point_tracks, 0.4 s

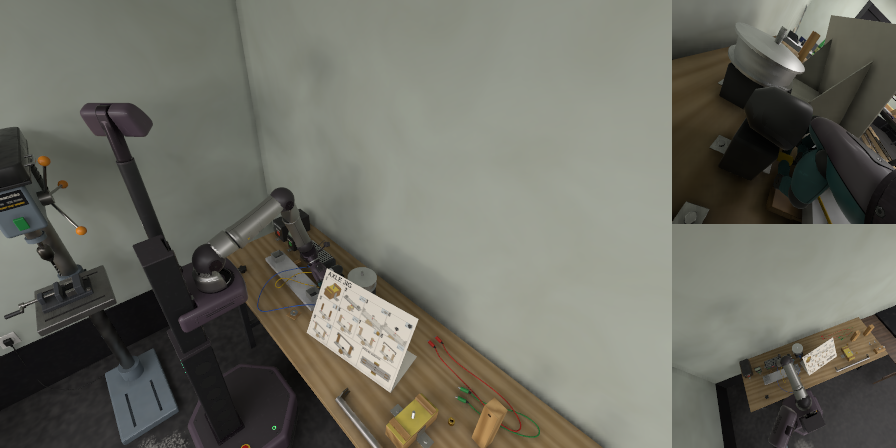R -34 305 1670, 20 85 48, 54 31 -78, 1, tips 17 35 105, 19 57 108, 7 45 63, -10 42 56, -22 42 51. Base. Camera 1229, -3 -82 -57
0: (322.5, 266.6, 1.613)
1: (326.8, 285.5, 1.678)
2: (329.1, 287.4, 1.662)
3: (0.017, 0.035, 0.105)
4: (0.019, 0.057, 0.108)
5: (0.007, 0.045, 0.063)
6: (-0.010, 0.042, 0.056)
7: (-0.022, 0.042, 0.051)
base: (0.000, 0.000, 0.000)

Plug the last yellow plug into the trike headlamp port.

0: (321.9, 264.4, 1.613)
1: (326.3, 283.4, 1.679)
2: (328.5, 285.3, 1.663)
3: (0.020, 0.055, 0.094)
4: (0.024, 0.036, 0.091)
6: (-0.010, 0.043, 0.056)
7: (-0.021, 0.041, 0.051)
